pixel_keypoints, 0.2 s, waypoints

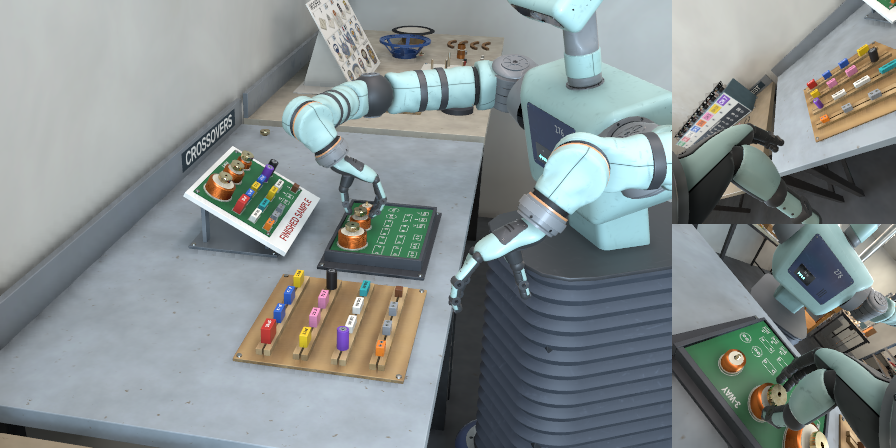R 47 -27 1591, 0 90 43, 99 4 -9, 31, tips 13 17 105, 18 61 105, 3 60 105. L 204 96 1114, -1 91 41, 97 -9 23, 81, tips 13 10 103, 18 -89 104, 3 -90 105. Base. Camera 1538, 1 -91 -41

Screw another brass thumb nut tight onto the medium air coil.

R526387499513478493535473506t500500500i500500500m500500500 L660482500 B500500500
